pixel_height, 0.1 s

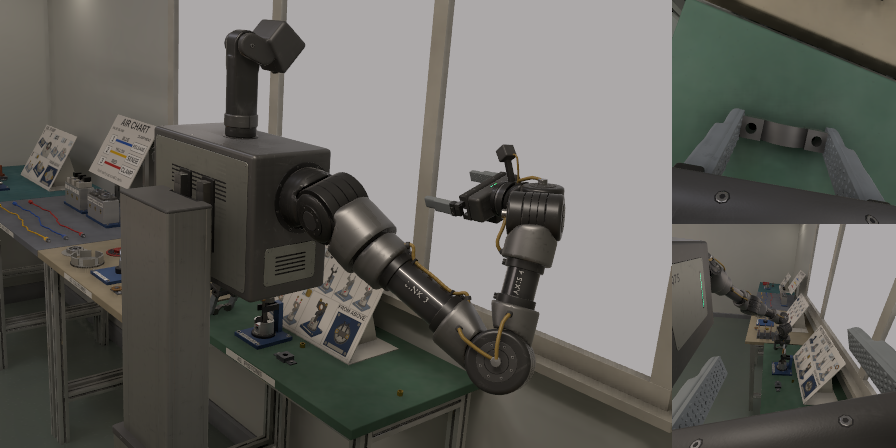R 242 302 1402, -57 7 82, 76 -33 56, 110. L -307 901 2233, -28 93 26, 67 0 74, 70. Base. Camera 920, 2 26 96, 100 -6 0

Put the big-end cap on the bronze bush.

R453188618 L220299041496512503490 B500500500
